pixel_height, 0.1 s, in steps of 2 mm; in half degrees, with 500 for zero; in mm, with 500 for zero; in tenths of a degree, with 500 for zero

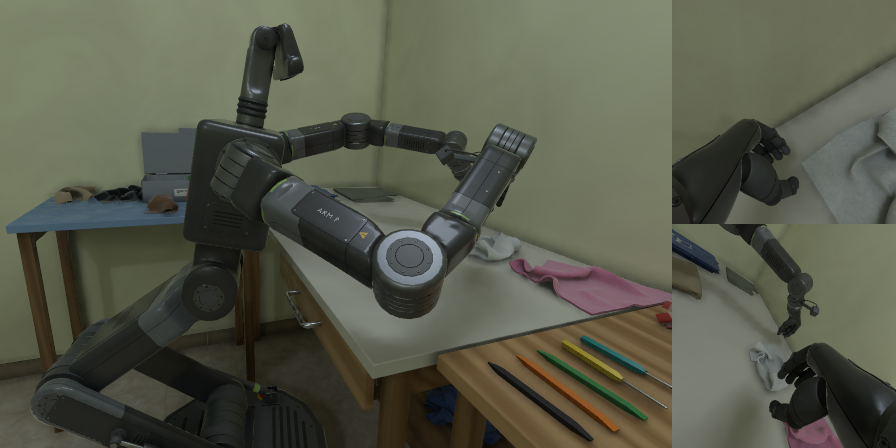R 321 184 816, 9 94 33, 25 -34 91, 32, tips 15 23 125, 21 70 125, 4 71 125, -12 71 122, -28 73 109. L 434 261 1166, -5 100 -3, -88 -6 -48, 32, tips 15 -23 124, 21 -70 126, 4 -71 126, -13 -71 122, -28 -73 109. Base. Camera 1139, 1 26 96, 100 -4 0

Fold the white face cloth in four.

R475211478503499499500t500500500i500500500m500500501r500500500l500500500 L477217430501495498499t500500500i500500500m500499500r500499500l500500500 B500500500
